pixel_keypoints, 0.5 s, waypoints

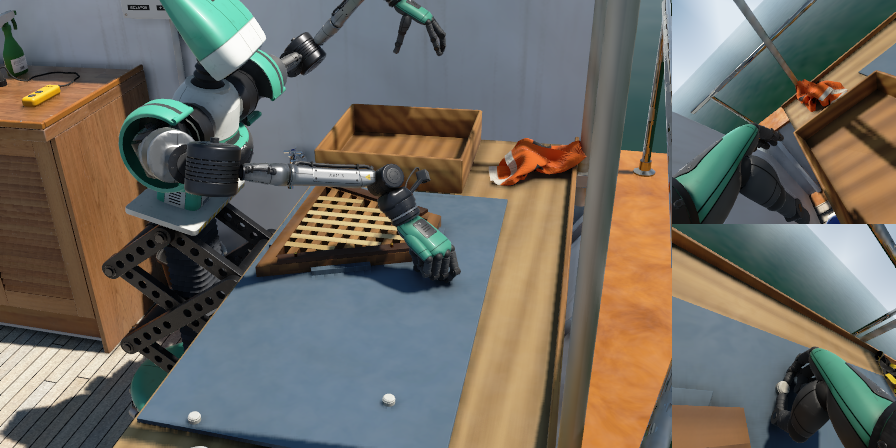R 193 110 1489, 5 88 48, 76 28 -59, 6, tips 18 32 106, 18 61 107, 7 44 67, -10 40 60, -21 40 54. L 219 -464 2027, 5 88 48, -95 -11 30, 96, tips 15 12 123, 21 -106 124, 4 -106 125, -12 -107 122, -28 -104 102. Base. Camera 1677, -6 -88 -48

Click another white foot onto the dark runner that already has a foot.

R597489493593567492601571495t499501499i501497499m500500501r500501501l500500501 L580173500560240500602241500 B500500500
